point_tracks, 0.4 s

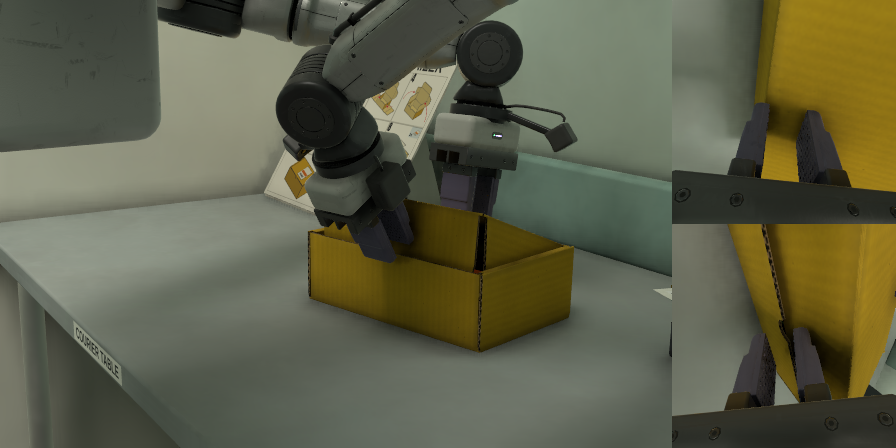R 50 15 992, 36 77 53, 62 -62 47, 19. L 148 -17 1110, -13 99 10, -70 -3 -71, 27. Base. Camera 336, 0 -97 -23
0: (343.1, 142.1, 0.928)
1: (373.0, 250.5, 0.983)
2: (396.4, 226.0, 1.001)
10: (481.0, 102.6, 1.098)
11: (452.7, 207.6, 1.093)
12: (478.0, 209.1, 1.126)
base: (0.000, 0.000, 0.000)

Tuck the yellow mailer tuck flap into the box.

0: (342.5, 141.0, 0.927)
1: (372.6, 249.7, 0.981)
2: (396.4, 224.8, 1.000)
10: (478.6, 114.3, 1.098)
11: (451.0, 219.6, 1.094)
12: (475.9, 220.3, 1.127)
